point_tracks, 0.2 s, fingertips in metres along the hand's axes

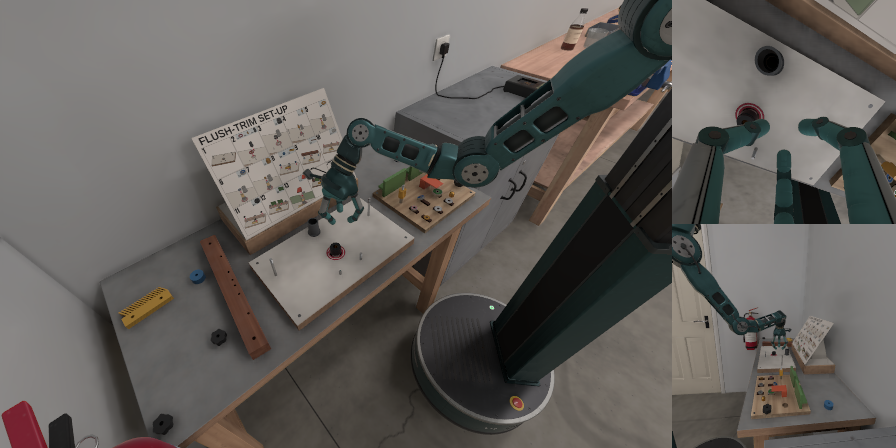R 14 -25 865, 5 69 73, 82 -45 37, 40, tips 0 -28 152, 25 14 152, -24 14 152. Base. Camera 709, -5 -69 -72
0: (338.4, 180.7, 0.778)
1: (331.4, 218.8, 0.854)
2: (348.5, 209.6, 0.876)
3 thumb: (0.000, -0.028, 0.152)
4 index: (0.025, 0.014, 0.152)
5 middle: (-0.024, 0.014, 0.152)
base: (0.000, 0.000, 0.000)

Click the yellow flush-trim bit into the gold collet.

0: (341.7, 178.0, 0.779)
1: (334.2, 216.3, 0.855)
2: (351.6, 207.2, 0.877)
